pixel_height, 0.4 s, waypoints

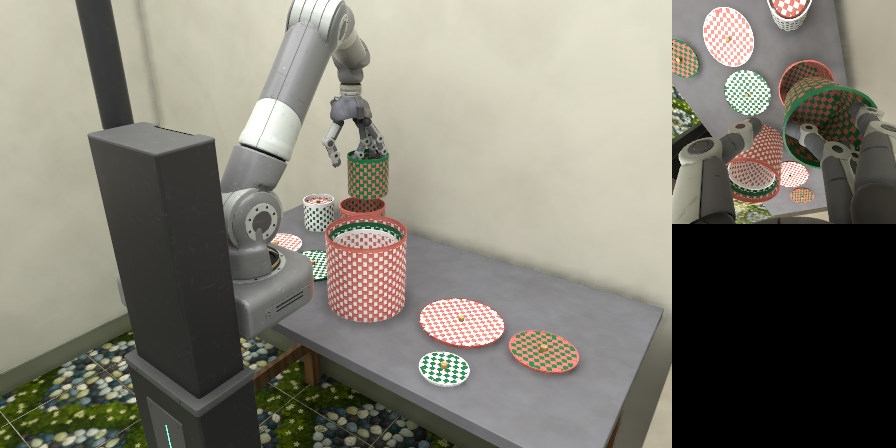R 28 420 1411, -3 100 -2, 90 4 44, 28, tips 0 -42 176, 30 95 176, 0 9 176, -30 95 175. Base. Camera 718, -1 41 91, 100 3 0

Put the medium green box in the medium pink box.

R343164273501500500485t500500501i500510495m500485493r500509495 B500500500
